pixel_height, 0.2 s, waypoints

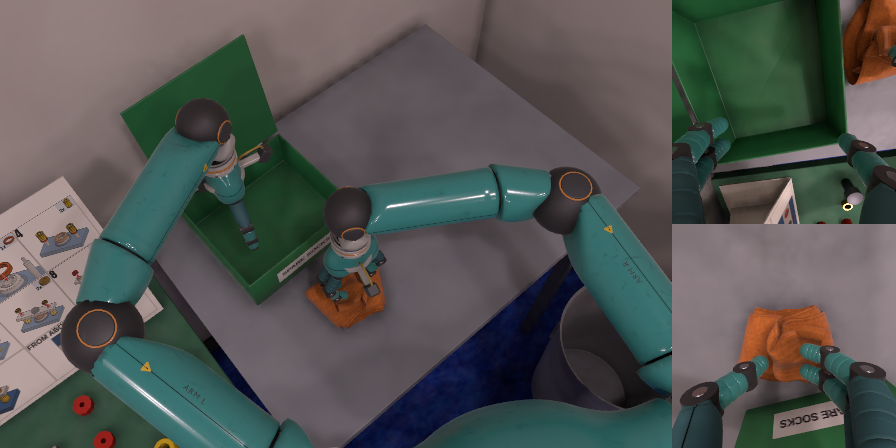R -31 977 439, -2 100 1, -88 -1 -47, 31, tips 0 -24 146, 12 24 147, -12 23 147. L -219 890 532, 0 100 0, 45 0 -89, 110, tips 0 64 146, 12 -63 147, -12 -63 147. Base. Camera 1042, -5 87 49, 100 6 0

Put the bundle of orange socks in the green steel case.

R362267096500500500499t500500500i500500500m500500500 L239212151500500500499t500500500i500501500m500499501
